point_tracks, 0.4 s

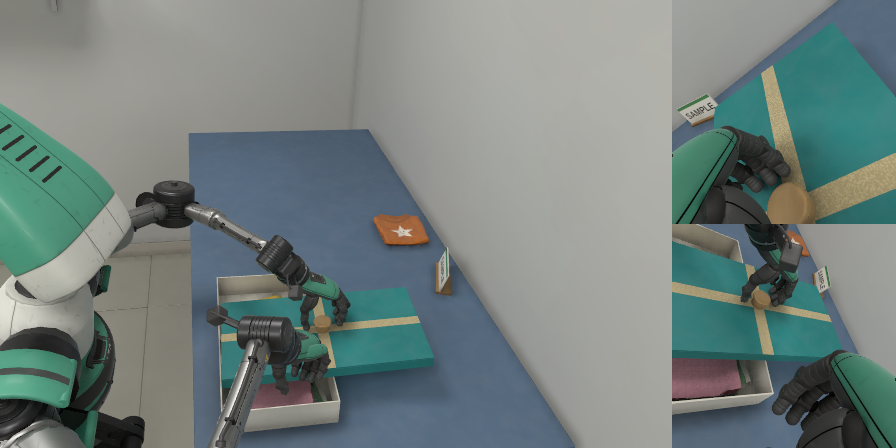R -77 270 1036, -6 85 53, 46 -44 77, 28, tips 15 25 124, 21 68 125, 4 68 125, -12 68 122, -27 70 110. L -29 220 1336, -4 84 53, -95 13 -28, 60, tips 15 -9 125, 21 -84 126, 4 -84 125, -12 -85 122, -28 -87 109. Base. Camera 990, 7 -85 -52
0: (292.0, 326.3, 0.973)
1: (283.2, 387.6, 1.018)
2: (297.5, 370.0, 1.054)
3: (0.015, 0.025, 0.124)
4: (0.021, 0.068, 0.125)
5: (0.004, 0.068, 0.125)
6: (-0.012, 0.068, 0.122)
7: (-0.027, 0.070, 0.110)
10: (323.7, 278.8, 1.272)
11: (304.8, 324.5, 1.325)
12: (339.1, 318.2, 1.347)
13: (0.015, -0.009, 0.125)
14: (0.021, -0.084, 0.126)
15: (0.004, -0.084, 0.125)
16: (-0.012, -0.085, 0.122)
17: (-0.028, -0.087, 0.109)
base: (0.000, 0.000, 0.000)

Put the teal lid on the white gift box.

0: (292.1, 326.3, 0.973)
1: (283.3, 387.6, 1.018)
2: (297.5, 370.0, 1.054)
4: (0.021, 0.069, 0.125)
7: (-0.027, 0.070, 0.109)
10: (323.7, 279.0, 1.272)
11: (306.7, 324.3, 1.326)
12: (337.2, 318.7, 1.346)
13: (0.015, -0.013, 0.125)
14: (0.021, -0.080, 0.126)
15: (0.004, -0.079, 0.125)
16: (-0.012, -0.080, 0.122)
17: (-0.028, -0.081, 0.109)
